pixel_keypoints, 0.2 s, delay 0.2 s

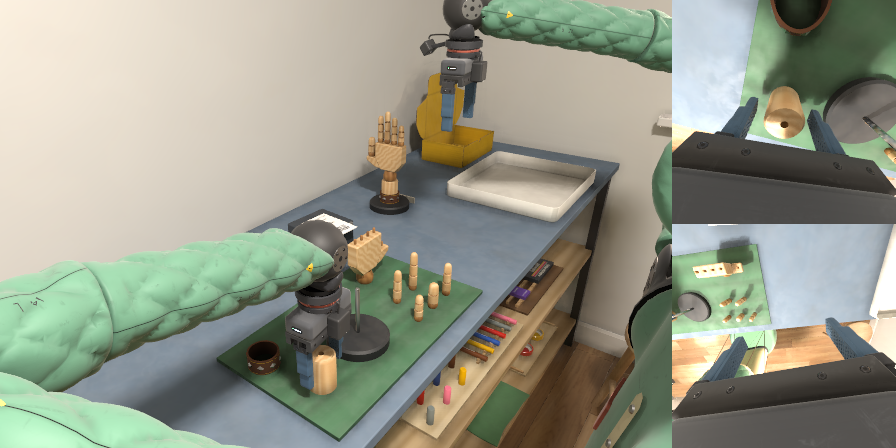R 250 -217 1024, 3 90 44, 54 -38 75, 110. L -23 224 798, 2 90 44, 54 -38 75, 70. Camera 603, -3 -90 -44

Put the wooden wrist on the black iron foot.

R625250500608352500631331500 L481614500493694481475722519
